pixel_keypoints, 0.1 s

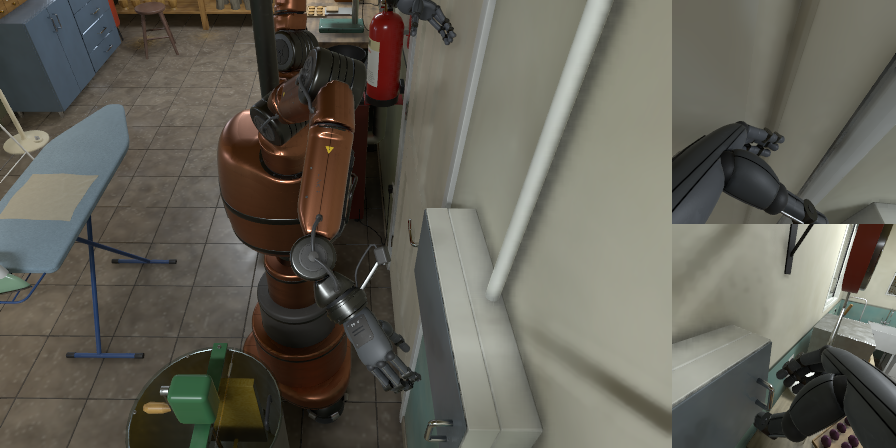R 111 211 715, 67 54 51, 11 61 -78, 42, tips 13 12 104, 18 66 105, 3 67 105, -10 68 102. L 218 -428 1053, 17 94 -28, -94 7 -34, 81, tips 13 10 103, 18 -89 104, 3 -89 105, -11 -90 102. Camera 2089, 0 -72 -69

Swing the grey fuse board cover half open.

R517708478563725482572781484t500500500i500500500m500500500r500500500 L583153500
